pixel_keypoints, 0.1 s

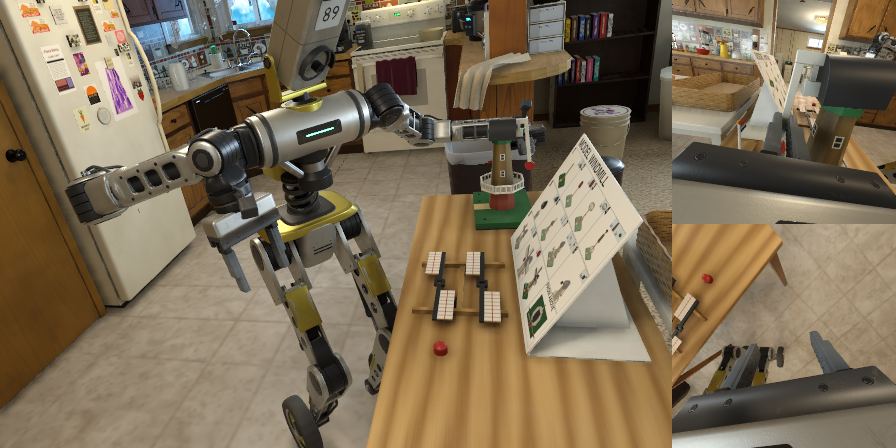R -121 79 786, 30 89 34, -72 45 -53, 70. L 507 -198 1250, -21 46 -87, -95 13 30, 8. Base. Camera 624, -16 -89 -43

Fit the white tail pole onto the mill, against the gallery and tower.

R400472500 L684371502686392502693390504 B500500500
